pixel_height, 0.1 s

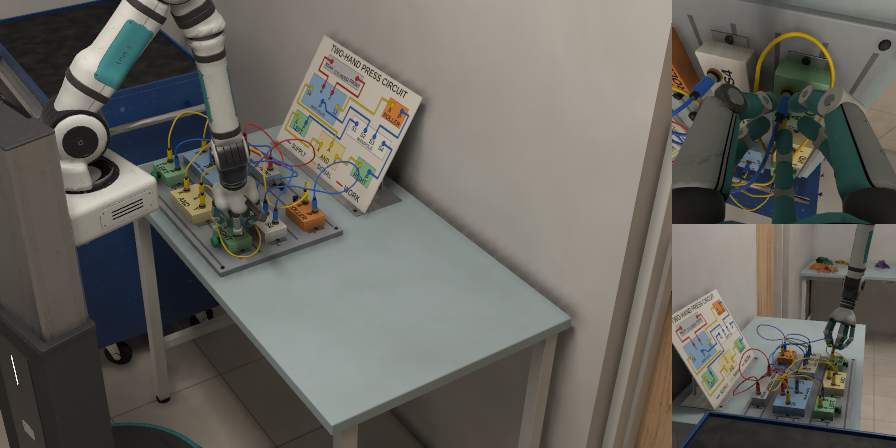R -217 1252 1904, 0 93 38, -97 -10 24, 28, tips 0 -22 147, 20 -6 147, 13 17 146, -13 18 147, -21 -7 147. Base. Camera 1346, 0 55 83, 100 0 0

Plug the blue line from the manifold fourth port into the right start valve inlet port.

R238219094500500500502t500500500i501500500m500501500r499500500l500500500 B500500500
